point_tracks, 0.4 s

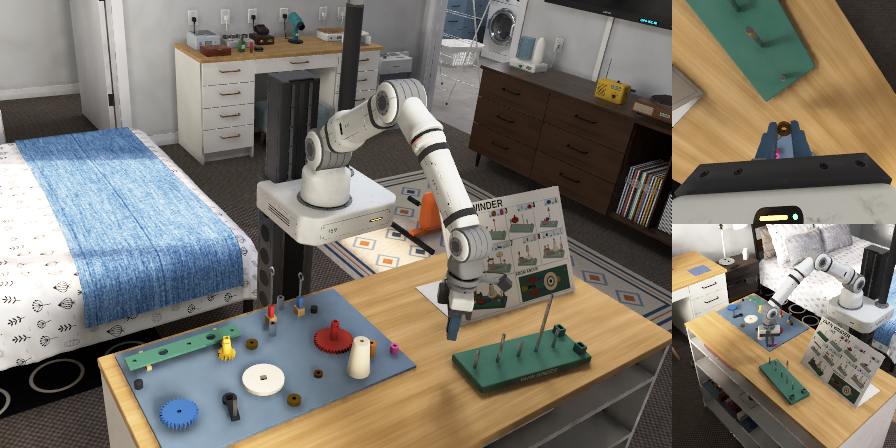R 256 236 1386, -8 88 47, -11 46 -88, 19. Base. Camera 1811, 8 -88 -47
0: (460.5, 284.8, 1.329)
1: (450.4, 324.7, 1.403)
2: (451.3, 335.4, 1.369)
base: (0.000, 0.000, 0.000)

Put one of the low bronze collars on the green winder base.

0: (505.6, 277.0, 1.331)
1: (494.1, 319.9, 1.396)
2: (495.1, 325.3, 1.378)
base: (0.000, 0.000, -0.001)
